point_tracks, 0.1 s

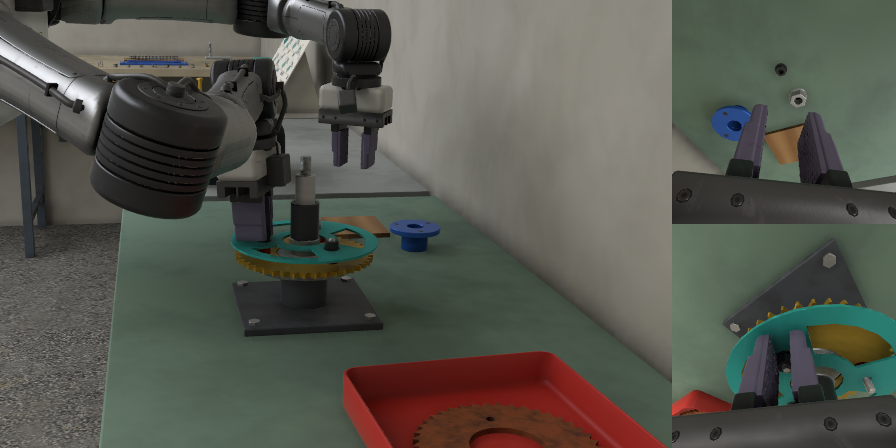R -102 6 1134, 4 97 25, 26 -25 93, 14. L 26 -96 1310, -3 96 27, -95 -11 30, 30. Base. Camera 418, 3 -96 -27
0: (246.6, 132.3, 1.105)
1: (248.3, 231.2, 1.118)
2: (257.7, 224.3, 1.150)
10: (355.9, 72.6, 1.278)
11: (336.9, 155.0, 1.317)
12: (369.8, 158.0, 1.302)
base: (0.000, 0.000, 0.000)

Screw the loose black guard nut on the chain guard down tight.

0: (251.1, 131.2, 1.113)
1: (247.9, 228.6, 1.130)
2: (263.5, 224.6, 1.149)
10: (356.0, 72.6, 1.278)
11: (336.9, 155.0, 1.317)
12: (369.8, 158.0, 1.302)
